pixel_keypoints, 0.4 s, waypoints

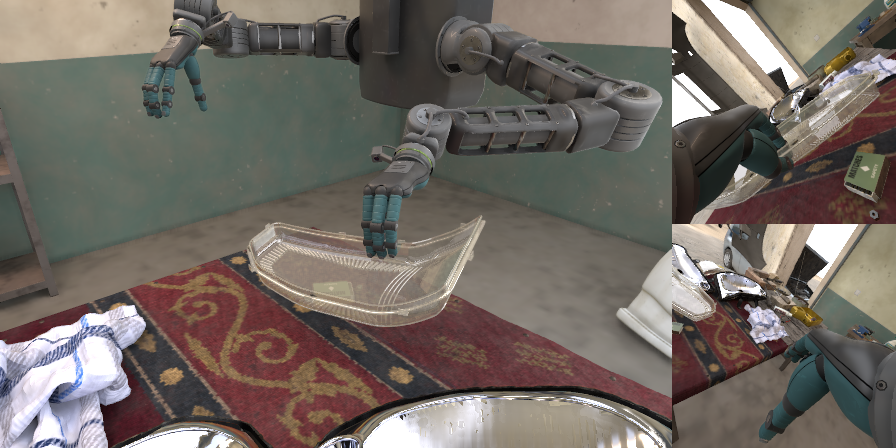R -296 -226 917, 8 95 29, -38 30 -88, 96, tips 15 -12 123, 21 106 124, 4 106 125, -13 107 122. L 59 35 677, -13 99 -4, 47 9 88, 0, tips 16 -40 124, 21 -54 126, 4 -53 125, -12 -55 121. Camera 426, -2 -91 -42

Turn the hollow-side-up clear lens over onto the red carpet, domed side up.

R337228500 L512382520528499476516496476t502482492i499513495m500505497r500502499
